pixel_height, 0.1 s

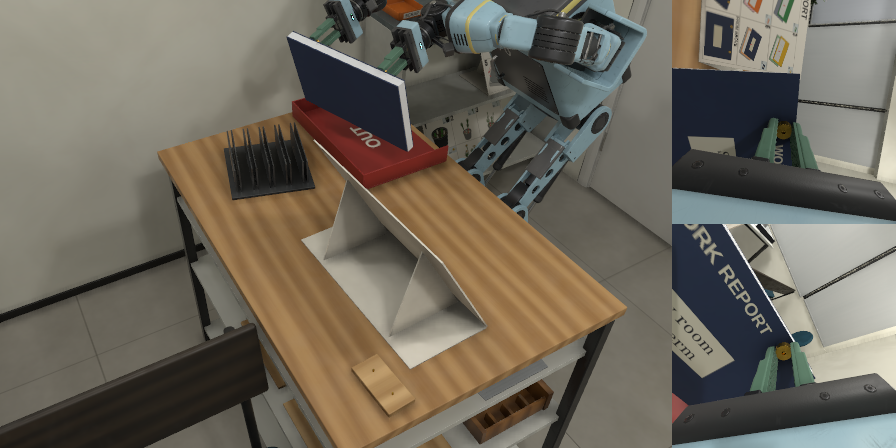R -45 727 1497, -66 28 -70, -39 -92 0, 20. L 114 729 1346, -63 29 -72, -33 -94 -8, 19. Base. Camera 1020, 0 66 75, 100 0 0

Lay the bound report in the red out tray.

R330035287500515500480 L388068285500516501482 B500500500
